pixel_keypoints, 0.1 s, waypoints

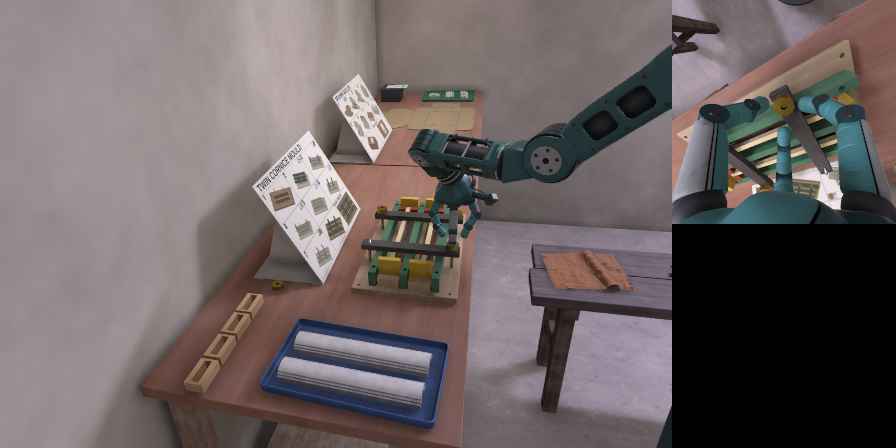R 282 26 1149, 8 88 47, -96 19 -20, 41, tips 0 -29 152, 25 14 152, -25 14 152. Base. Camera 701, -8 -88 -47

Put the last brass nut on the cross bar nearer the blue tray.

R617446499627510500603518499t500500500i500500500m500500500 B500500500
